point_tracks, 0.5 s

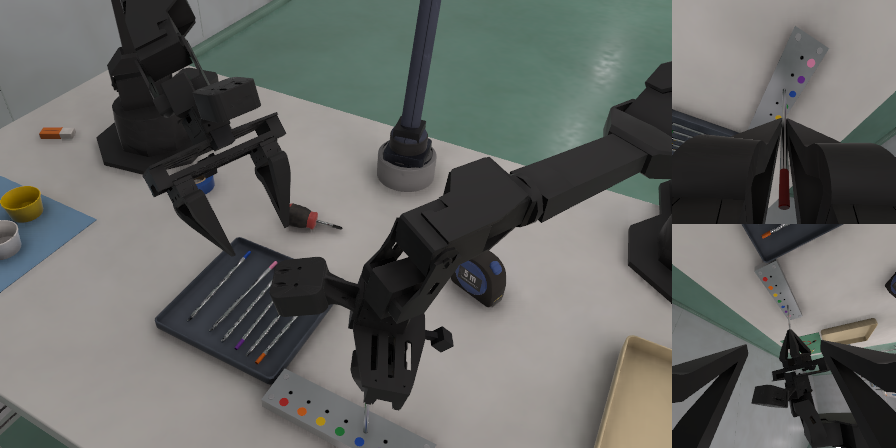R -83 7 633, 46 89 7, 77 -43 47, 66. L 31 161 615, -20 73 66, -10 65 -75, 4. Camera 637, 0 -75 -66
0: (201.6, 126.8, 0.624)
1: (220.5, 248.3, 0.613)
2: (288.8, 212.2, 0.653)
10: (397.2, 306.6, 0.536)
11: (364.4, 391.6, 0.606)
12: (365.8, 371.8, 0.624)

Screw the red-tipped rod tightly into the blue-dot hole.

0: (201.6, 126.8, 0.624)
1: (220.6, 248.3, 0.613)
2: (288.7, 212.2, 0.653)
10: (389.5, 324.1, 0.525)
11: (352.1, 393.6, 0.608)
12: (379.4, 371.7, 0.627)
